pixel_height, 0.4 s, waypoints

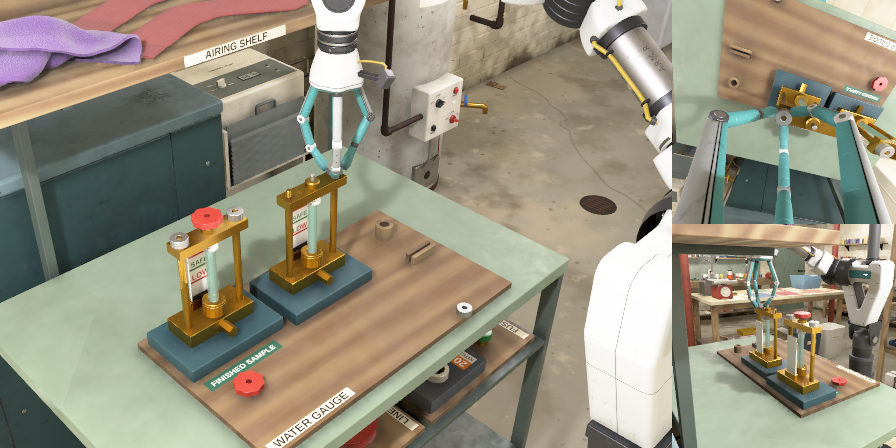R 12 658 1136, 0 100 0, -85 0 -53, 22, tips 0 -18 198, 14 9 199, -16 9 199. Base. Camera 889, 1 56 83, 100 -2 0

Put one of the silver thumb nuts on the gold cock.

R334166231500505500505t500498500i502501499m498501499 B500500500
